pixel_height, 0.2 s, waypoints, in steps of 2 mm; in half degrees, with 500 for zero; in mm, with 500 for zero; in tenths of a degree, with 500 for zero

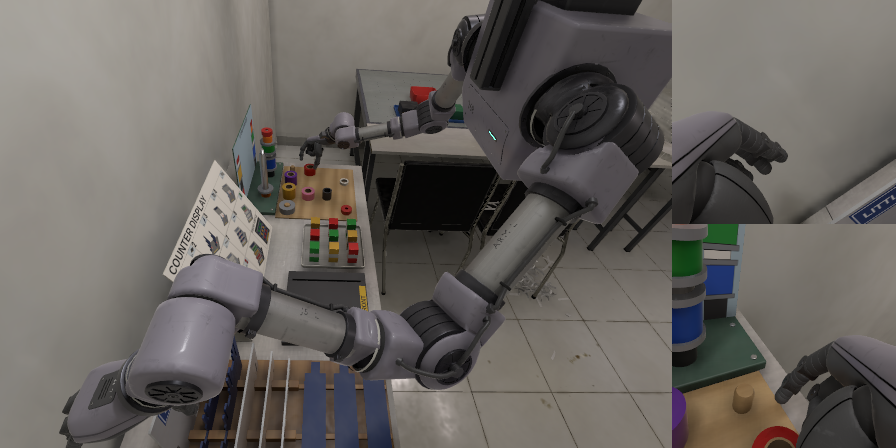R -58 749 1182, -25 94 -24, -65 2 76, 43, tips 15 6 125, 24 86 126, 5 43 74, -11 40 66, -27 37 59. L -217 487 159, 0 100 2, 100 0 2, 96, tips 15 12 123, 26 -105 124, 5 -106 125, -16 -106 122, -40 -102 103. Base. Camera 1633, 5 68 74, 100 -7 0

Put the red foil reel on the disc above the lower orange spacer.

R310162436500500500499t500500500i500500500m500500500r500500500l500500500 L141407573500500500500 B500500500
